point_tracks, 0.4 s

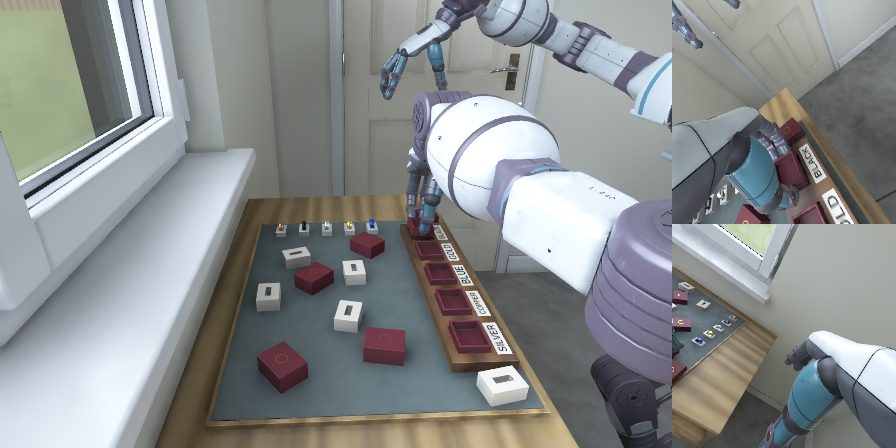R 203 -336 1107, 1 90 44, -100 3 -4, 119, tips 21 -14 152, 30 130 154, 6 130 155. L 176 -11 901, -8 93 36, 3 37 -93, 51, tips 21 -21 153, 34 -92 154, 9 -92 154. Base. Camera 452, -1 -90 -44
0: (418.1, 39.5, 1.055)
1: (441.9, 90.0, 1.110)
2: (387.6, 91.3, 1.105)
3: (0.021, -0.014, 0.152)
4: (0.030, 0.130, 0.154)
5: (0.006, 0.130, 0.155)
10: (429.1, 160.6, 0.858)
11: (423.7, 223.7, 0.869)
12: (416.6, 211.7, 0.934)
13: (0.021, -0.021, 0.153)
14: (0.034, -0.092, 0.154)
15: (0.009, -0.092, 0.154)
base: (0.000, 0.000, 0.000)

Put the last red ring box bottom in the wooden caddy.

0: (418.0, 39.4, 1.055)
1: (441.8, 89.9, 1.110)
2: (387.5, 91.2, 1.105)
10: (429.8, 162.4, 0.860)
11: (423.9, 224.0, 0.878)
12: (418.2, 214.3, 0.930)
13: (0.022, -0.040, 0.150)
14: (0.033, -0.083, 0.153)
15: (0.009, -0.082, 0.152)
